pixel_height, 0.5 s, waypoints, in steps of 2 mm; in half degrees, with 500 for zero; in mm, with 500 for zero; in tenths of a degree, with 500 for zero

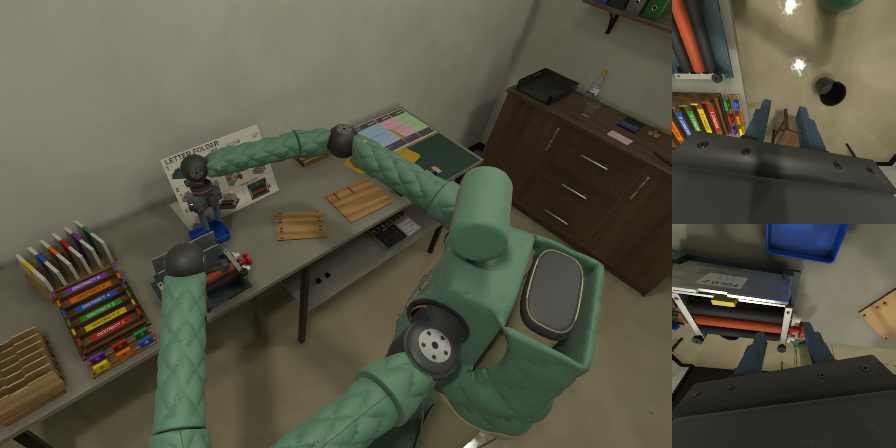R -330 1062 979, 19 96 -22, 50 10 86, 51. L -262 947 556, 1 100 -1, 47 -1 -88, 36. Base. Camera 2052, 7 72 69, 100 -9 0

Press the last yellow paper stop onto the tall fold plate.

R246198496502438521500 L199313552500501500500
